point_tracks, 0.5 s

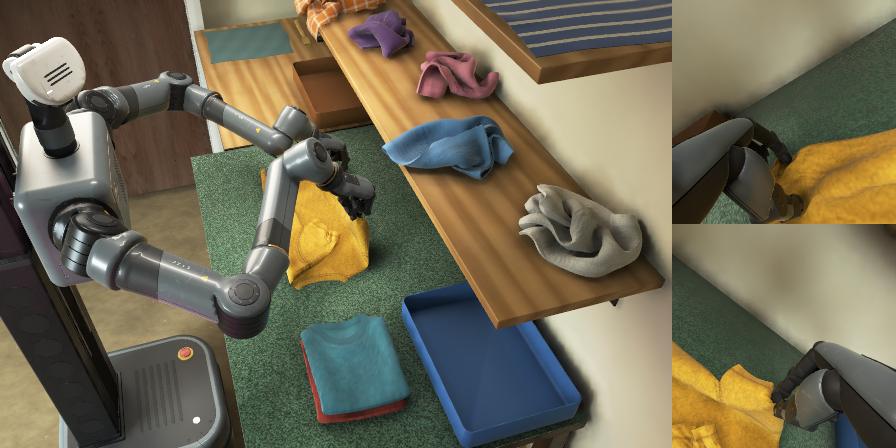R 46 -24 1422, 4 73 69, 97 -19 15, 0, tips 15 40 123, 24 51 125, 6 45 63, -14 43 56. L -10 -147 1705, 3 73 68, -82 41 -40, 24, tips 17 -18 124, 26 -74 126, 6 -44 75, -13 -40 67. Base. Camera 1070, -2 -73 -68
0: (354.1, 171.7, 1.339)
1: (351.0, 213.3, 1.420)
2: (359.4, 211.6, 1.423)
3: (0.015, 0.040, 0.123)
4: (0.024, 0.051, 0.125)
5: (0.006, 0.045, 0.063)
6: (-0.014, 0.043, 0.056)
10: (330.0, 133.9, 1.623)
11: (325.0, 172.9, 1.696)
12: (338.0, 166.8, 1.714)
13: (0.017, -0.018, 0.124)
14: (0.026, -0.074, 0.126)
15: (0.006, -0.044, 0.075)
16: (-0.013, -0.040, 0.067)
base: (0.000, 0.000, 0.000)

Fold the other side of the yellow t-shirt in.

0: (354.2, 171.6, 1.340)
1: (351.0, 213.2, 1.421)
2: (359.4, 211.6, 1.423)
3: (0.018, 0.052, 0.119)
4: (0.023, 0.039, 0.120)
5: (0.006, 0.045, 0.064)
6: (-0.013, 0.043, 0.056)
10: (329.0, 135.2, 1.623)
11: (326.3, 173.0, 1.699)
12: (334.6, 169.2, 1.711)
13: (0.017, -0.030, 0.123)
14: (0.025, -0.060, 0.124)
